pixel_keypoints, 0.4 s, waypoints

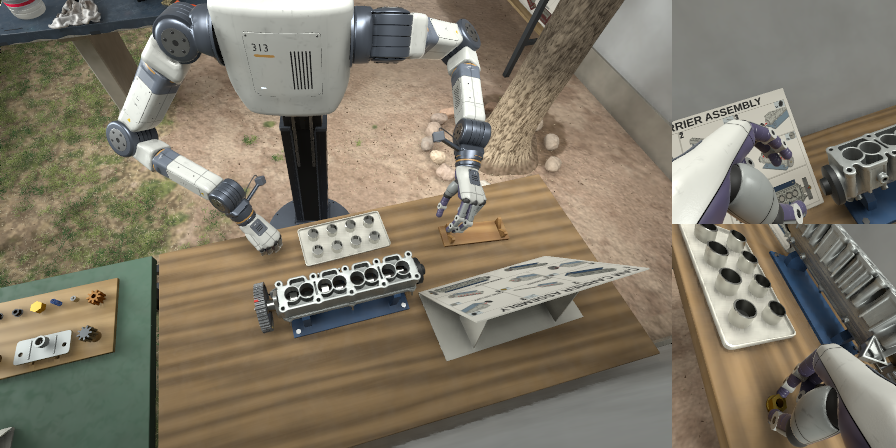R -193 66 1033, 0 49 87, 80 52 -29, 5, tips 15 32 124, 15 61 126, 7 44 70, -10 40 62, -21 39 56. L 279 -10 852, -36 79 50, -24 -60 77, 48, tips 15 -15 124, 24 -78 126, 6 -78 125, -10 -40 66, -21 -39 59. Base. Camera 950, 1 -49 -87

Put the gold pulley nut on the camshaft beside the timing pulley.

R429500495434527494437531497t501514496i502486496m500500496r500500496l500500497 L635432500t500501501i499500500m500500500r500500500l500500499 B500500500
